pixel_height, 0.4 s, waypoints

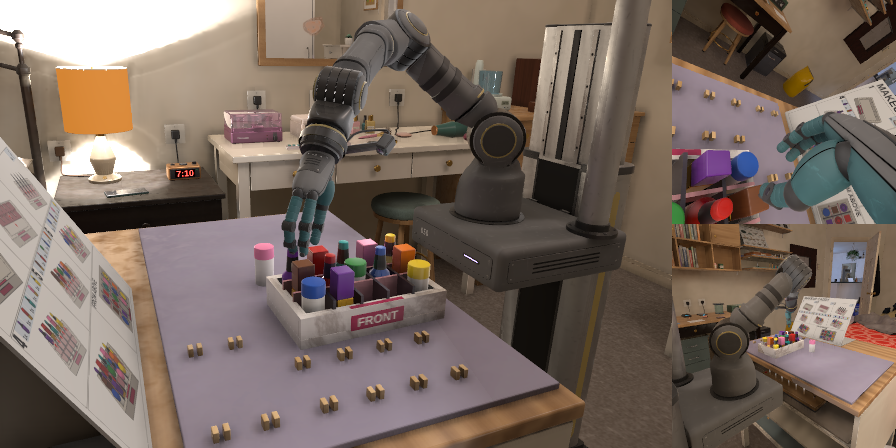R -29 242 655, -5 100 -6, -36 -8 -93, 37, tips 12 21 105, 18 70 106, 3 70 105. Base. Camera 377, 1 32 95, 100 -2 0

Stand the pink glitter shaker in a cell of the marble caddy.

R277223124505521495501t500500500i500500500m500501500 B500500500
